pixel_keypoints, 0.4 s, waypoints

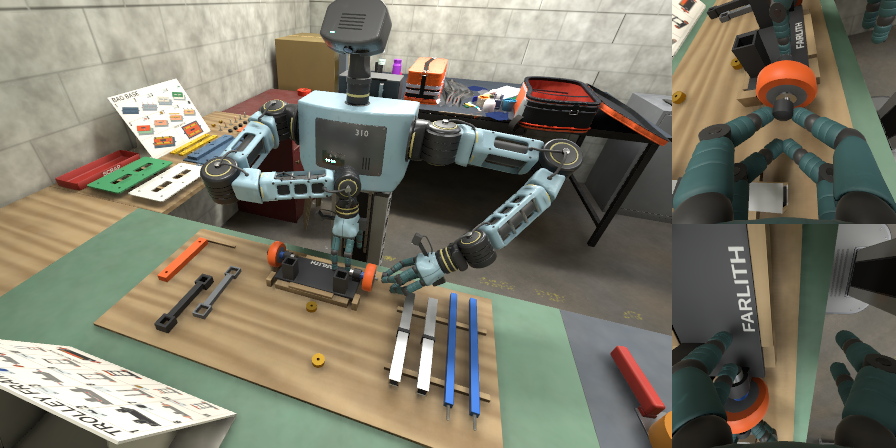R 32 85 898, 3 85 53, 32 -51 80, 99, tips 19 -58 131, 19 58 131, -19 58 131, -19 -58 131. L 142 149 822, -81 42 41, 29 -32 90, 14, tips 18 14 131, 19 -16 131, -19 -6 130, -19 5 130. Base. Camera 652, 3 -81 -58

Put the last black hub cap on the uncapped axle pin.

R510489500504566497516525504t500500500i500500500m500500500r500500500 L596567516554588507552594523t500495499i500511496m500507497r500493497 B500500500
